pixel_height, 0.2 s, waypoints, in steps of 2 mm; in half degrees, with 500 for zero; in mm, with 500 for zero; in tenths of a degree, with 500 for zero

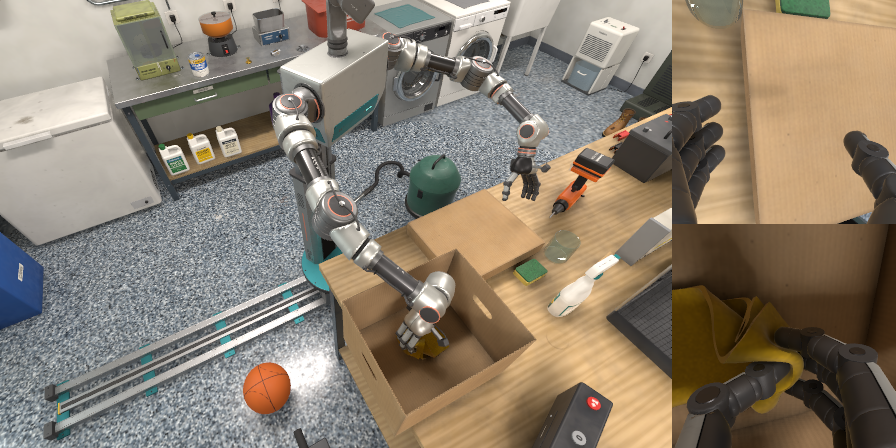R 186 1041 396, -23 94 -24, -80 -32 -50, 3, tips 0 -4 141, 23 2 143, 0 17 148, -23 3 144. L 646 963 916, -8 84 -54, -92 -27 -30, 100, tips 0 59 145, 23 -58 147, 0 -58 146, -23 -58 147. Base. Camera 2015, -3 77 64, 100 3 0

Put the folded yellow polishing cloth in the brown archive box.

R401349476492502518497t500522485i500492496m500476490r500491496 L516195527500499500501t500501500i500500500m500500500r500499500 B500500500
